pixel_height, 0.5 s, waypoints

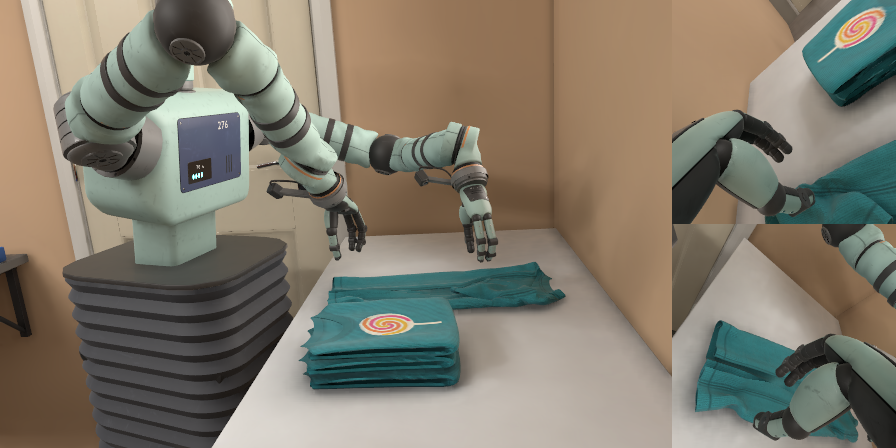R -7 270 942, 1 100 -1, 57 0 82, 41, tips 13 13 104, 18 66 105, 3 66 105. L 220 289 922, 0 100 -1, -16 0 99, 40, tips 13 -12 104, 17 -65 105, 3 -66 105. Base. Camera 391, -2 23 97, 100 9 0

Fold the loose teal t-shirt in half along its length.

R344248122500500500501t500500500i500500500m500501500 L476251103500500500501t500500500i500501500m500500500 B490411643
